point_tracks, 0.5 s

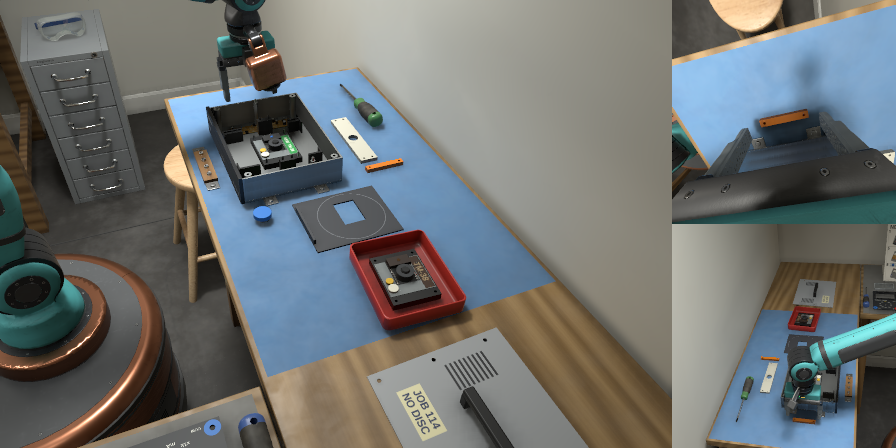R -188 -292 1191, -2 74 67, 92 -24 30, 94. Camera 633, 3 -74 -67
0: (244.6, 36.8, 1.111)
1: (223.9, 94.3, 1.174)
2: (274.4, 85.6, 1.208)

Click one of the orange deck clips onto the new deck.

0: (246.2, 52.4, 1.134)
1: (226.4, 107.8, 1.198)
2: (274.6, 99.2, 1.231)
